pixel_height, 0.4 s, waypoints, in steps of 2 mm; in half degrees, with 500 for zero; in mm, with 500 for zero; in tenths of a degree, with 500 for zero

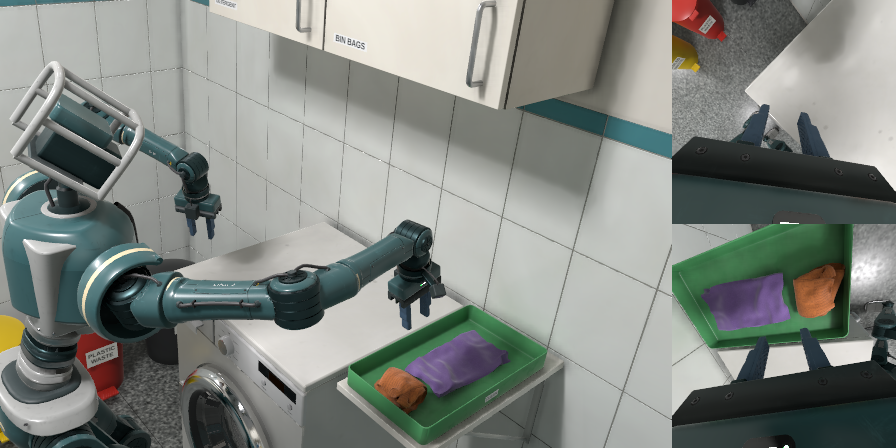R 224 818 1181, 16 98 13, -74 21 -64, 45. L -303 863 1587, 5 98 20, 96 1 -27, 41. Base. Camera 1854, 3 46 89, 100 -6 0

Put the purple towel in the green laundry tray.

done
